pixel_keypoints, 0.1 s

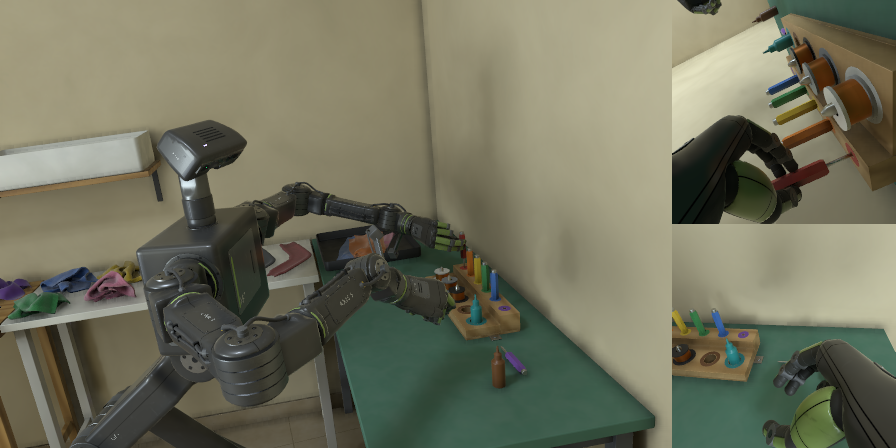R 182 172 1142, 12 55 83, 99 -10 -8, 35, tips 15 22 124, 24 72 126, 6 71 125, -10 40 66, -22 39 60. L 344 52 1565, 99 15 -2, 6 -26 96, 13, tips 15 -33 125, 24 -60 126, 6 -61 126, -10 -42 56, -22 -42 51. Base. Camera 663, -12 -95 -29

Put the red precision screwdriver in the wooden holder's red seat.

R588584500574627500603623500t500500500i500501500m500501500l501500499 L579520501622528497623531505t502484495i498509497m499506497r500500501l501501501 B500500500
